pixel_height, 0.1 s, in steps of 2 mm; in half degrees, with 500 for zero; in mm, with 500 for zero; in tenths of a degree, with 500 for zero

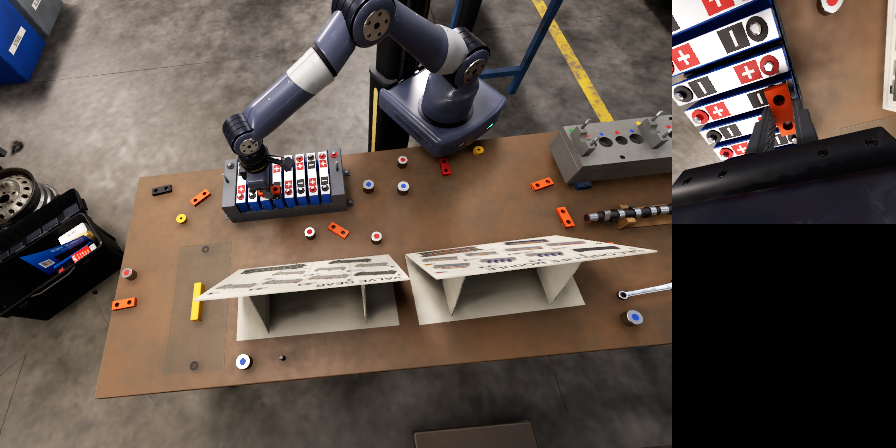R -236 782 496, 1 100 1, 7 0 -100, 23. Base. Camera 1756, -6 90 44, 100 7 0

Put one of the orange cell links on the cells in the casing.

R268190484500500500477 B500500500
